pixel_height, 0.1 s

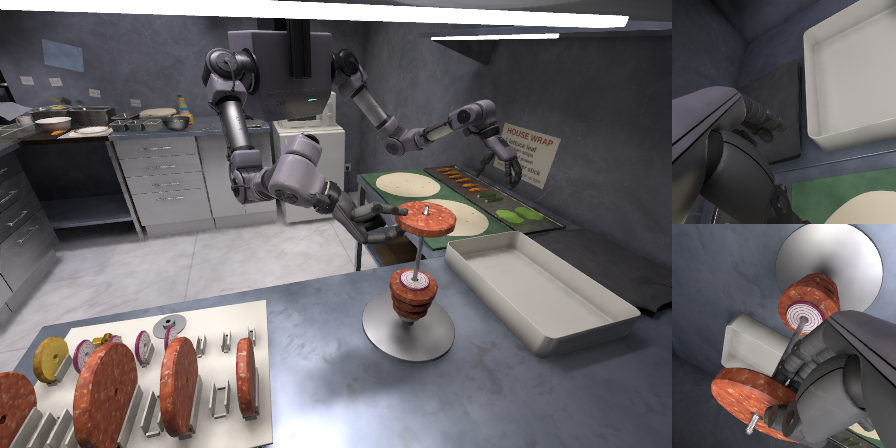R 130 294 534, 99 -14 7, 14 99 -1, 14, tips 15 33 124, 22 62 125, 5 62 125, -12 43 56, -28 40 51. L 525 383 970, 0 100 0, -63 0 78, 96, tips 15 12 123, 26 -105 124, 5 -106 125, -16 -106 122, -40 -102 103. Base. Camera 590, 0 50 87, 100 -1 0

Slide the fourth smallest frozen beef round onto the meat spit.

R398237252500500500486t505534484i499483493m500482491r500499501l500500500 L493179207
